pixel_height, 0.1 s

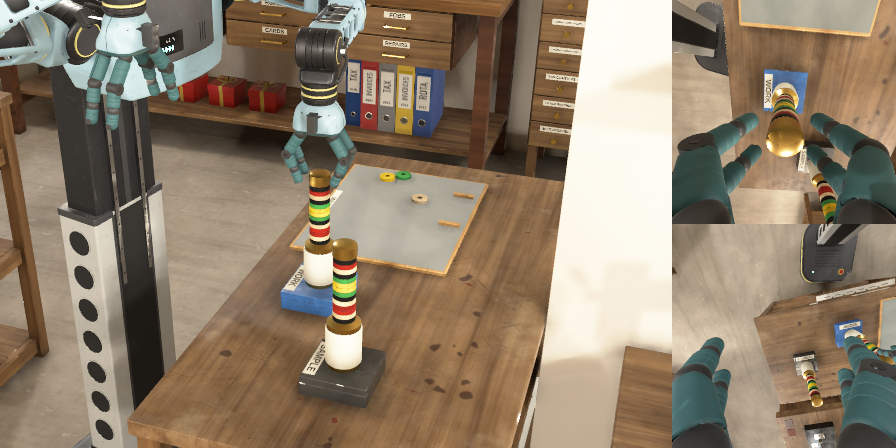R -287 501 1304, 0 100 0, 52 0 86, 112, tips 19 -66 131, 19 66 131, -19 66 131, -19 -66 131. L -24 700 1496, 0 100 0, 96 0 -26, 49, tips 19 33 131, 19 -33 131, -19 -32 131, -19 32 131. Base. Camera 953, 0 47 88, 100 -1 0

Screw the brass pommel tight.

R133102452500500500500t500500500i500500500m500500500r500500500 L316155282500497501501t500501500i500500500m500498500r500502500 B500500500
